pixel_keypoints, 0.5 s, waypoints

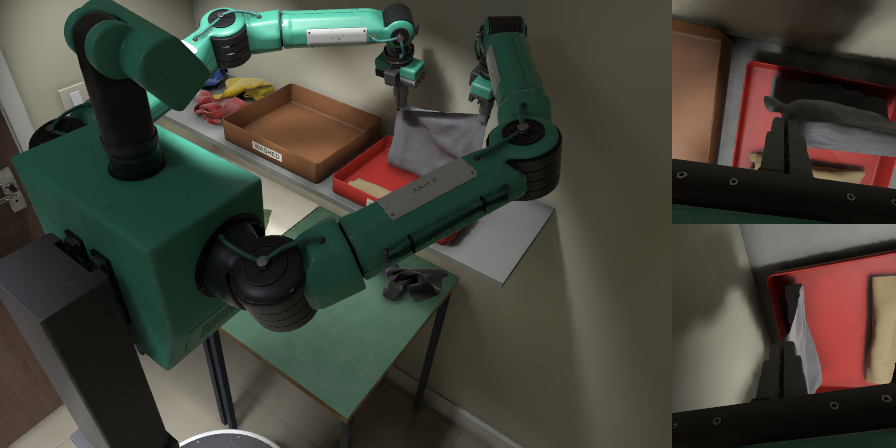R 339 -248 1158, 7 58 81, -61 67 -43, 2. L 164 -310 1267, 14 58 80, 80 41 -44, 2. Base. Camera 1960, 3 -75 -66

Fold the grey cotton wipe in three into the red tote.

R656274499647334498645340501 L562254500567316502561314499 B500500500
